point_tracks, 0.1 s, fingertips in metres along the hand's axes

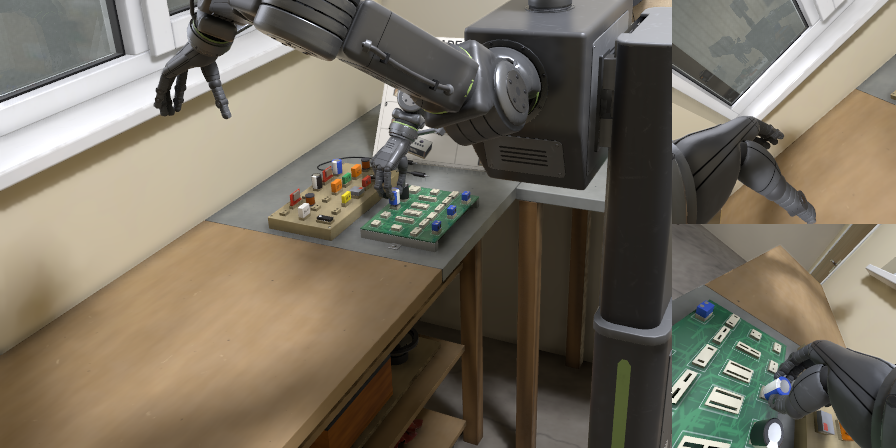R 125 -68 1771, 10 89 44, -73 37 -58, 17, tips 12 24 104, 20 54 105, 5 54 105, -9 36 47, -18 35 43. L -206 -173 1244, 9 89 44, 86 16 -49, 81, tips 13 10 103, 18 -89 104, 3 -90 105, -11 -90 102, -24 -88 86. Base. Camera 796, -9 -89 -44
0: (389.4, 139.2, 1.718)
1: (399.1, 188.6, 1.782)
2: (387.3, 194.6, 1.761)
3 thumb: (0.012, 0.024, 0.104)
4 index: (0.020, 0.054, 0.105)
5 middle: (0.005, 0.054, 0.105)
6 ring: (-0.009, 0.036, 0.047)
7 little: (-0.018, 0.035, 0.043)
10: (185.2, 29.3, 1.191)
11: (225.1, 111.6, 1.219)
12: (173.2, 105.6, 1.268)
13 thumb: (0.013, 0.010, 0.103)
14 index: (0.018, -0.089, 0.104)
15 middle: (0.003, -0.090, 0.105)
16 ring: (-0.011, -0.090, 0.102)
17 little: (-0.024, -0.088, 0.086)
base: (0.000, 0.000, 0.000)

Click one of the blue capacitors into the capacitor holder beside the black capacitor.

0: (389.6, 140.9, 1.720)
1: (397.0, 191.3, 1.779)
2: (390.0, 194.9, 1.767)
3 thumb: (0.013, 0.032, 0.103)
4 index: (0.019, 0.050, 0.104)
5 middle: (0.005, 0.051, 0.104)
7 little: (-0.018, 0.034, 0.043)
10: (185.1, 29.3, 1.191)
11: (225.0, 111.6, 1.219)
12: (173.1, 105.6, 1.269)
